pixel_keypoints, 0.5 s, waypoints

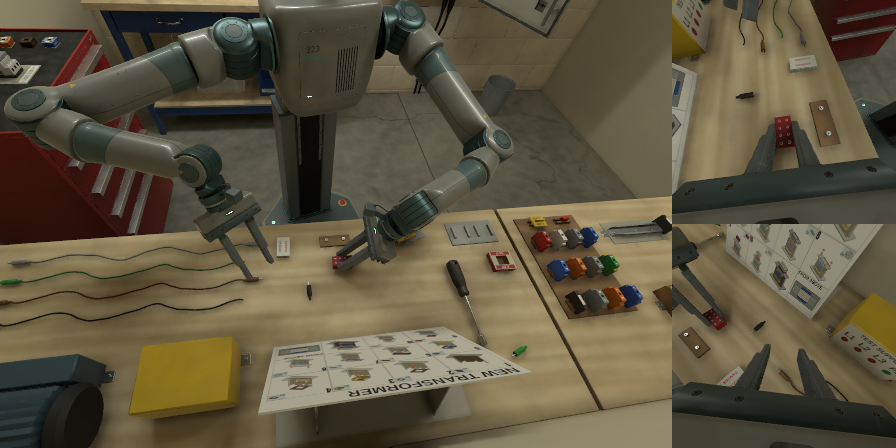R -184 98 729, 34 82 45, -72 54 -43, 50. L 19 99 848, -63 50 60, -10 -82 57, 29. Base. Camera 775, 6 -57 -82

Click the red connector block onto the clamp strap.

R397498500 L575457431538491426542508434 B500500500
